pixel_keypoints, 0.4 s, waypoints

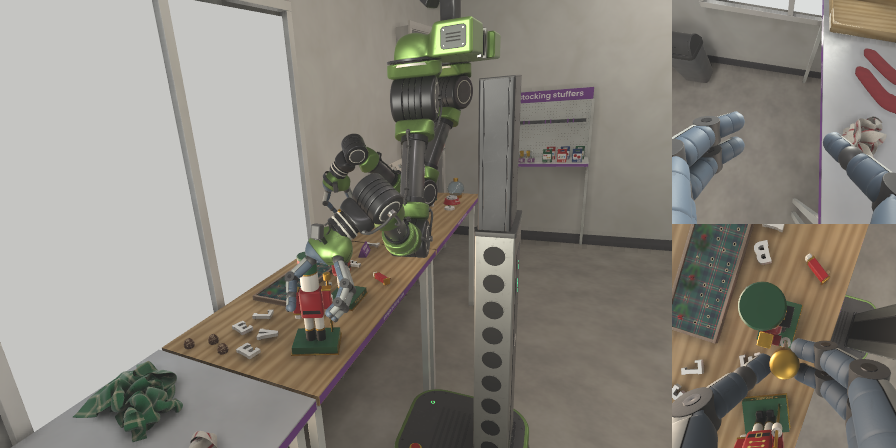R 16 -45 1424, 13 80 58, 99 -7 -13, 15, tips 0 -18 146, 12 14 147, -12 15 147. L -41 145 734, -25 89 -39, -90 -7 43, 66, tips 0 42 145, 12 -41 146, -12 -41 147. Base. Camera 1597, -9 -95 -30

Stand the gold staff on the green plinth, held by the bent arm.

R501474520503516518509516519t500508497i500492498m500493498 L493530500454616502499627498t500500500i500500500m500500500 B500500500
